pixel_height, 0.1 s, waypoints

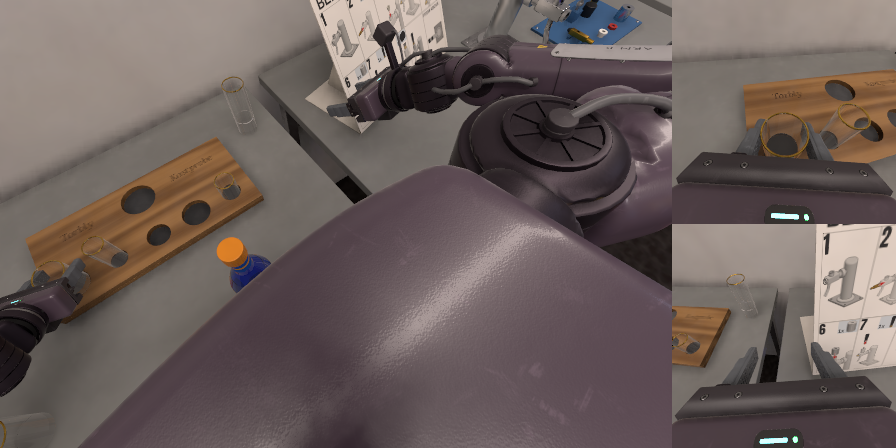R 24 453 499, -58 62 53, 67 0 74, 76. L -504 549 168, -29 56 78, 93 0 36, 53. Base. Head -50 64. Camera 611, 0 90 44, 100 0 0

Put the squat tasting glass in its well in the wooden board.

R347098157500499500500 L063273051500500500495
